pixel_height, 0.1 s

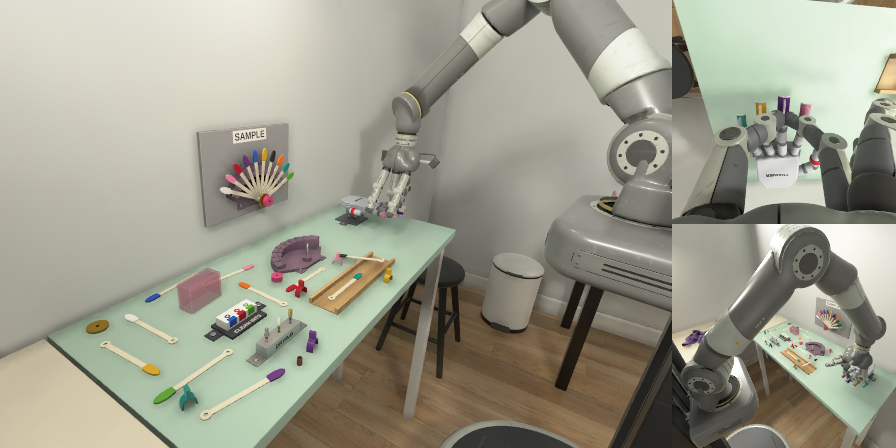R 198 336 1024, -3 100 -5, -54 -6 -84, 0, tips 0 -10 176, 30 115 165, 0 9 178, -30 114 166. Camera 423, 2 37 93, 100 -6 0

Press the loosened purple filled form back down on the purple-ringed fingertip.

R395204085500500500501t500505498i500503497m500491497r500501499
